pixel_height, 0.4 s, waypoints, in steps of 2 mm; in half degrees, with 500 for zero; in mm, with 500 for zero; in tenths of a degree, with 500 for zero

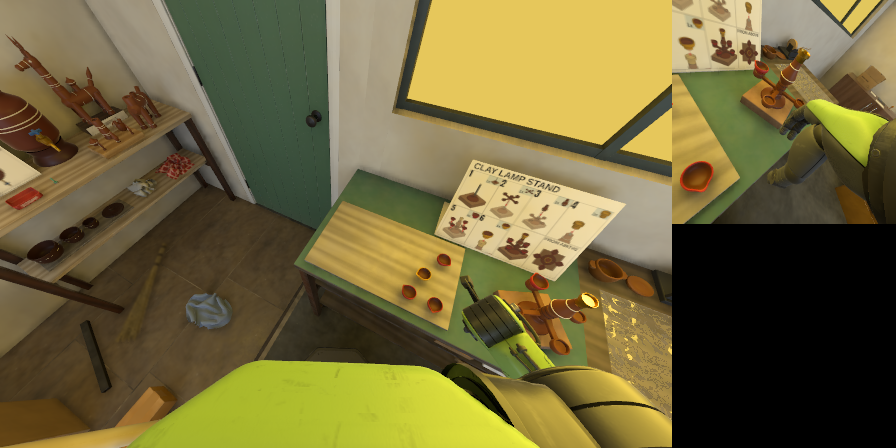R 370 612 99, -1 100 2, 100 1 -1, 61, tips 15 9 125, 24 85 125, 6 84 125, -10 40 66. Base. Camera 1585, 0 82 57, 100 0 0

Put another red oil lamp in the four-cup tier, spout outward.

R483329487500500500501t500500500i500500500m500500500r500500500 B500500601
